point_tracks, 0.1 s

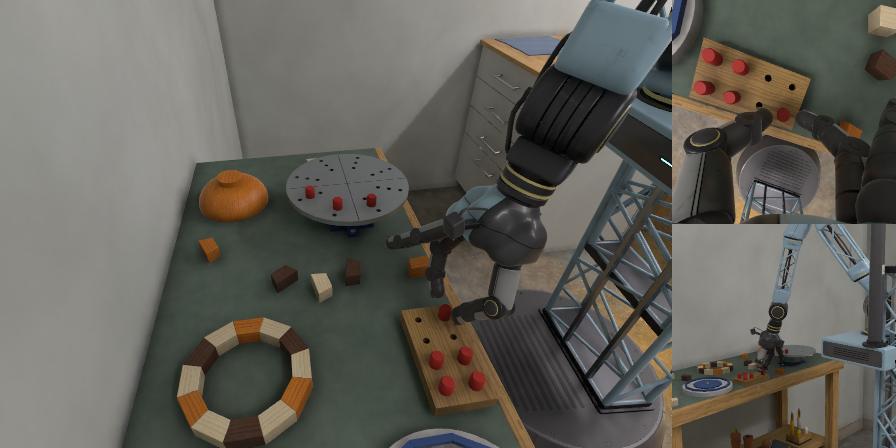R 165 105 543, -29 80 53, -43 -60 67, 26, tips 0 -26 175, 30 119 162, 0 24 178, -30 125 157. Base. Camera 490, -1 -78 -63
0: (493.5, 230.4, 0.480)
1: (460.9, 308.7, 0.527)
2: (440.4, 285.2, 0.558)
3: (0.000, -0.026, 0.175)
4: (0.030, 0.119, 0.162)
5: (0.000, 0.024, 0.178)
6: (-0.030, 0.125, 0.157)
base: (0.000, 0.000, 0.000)

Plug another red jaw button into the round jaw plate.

0: (491.1, 238.3, 0.488)
1: (458.9, 314.6, 0.536)
2: (439.1, 291.4, 0.566)
3: (0.000, -0.025, 0.175)
4: (0.030, 0.124, 0.156)
5: (0.000, 0.023, 0.178)
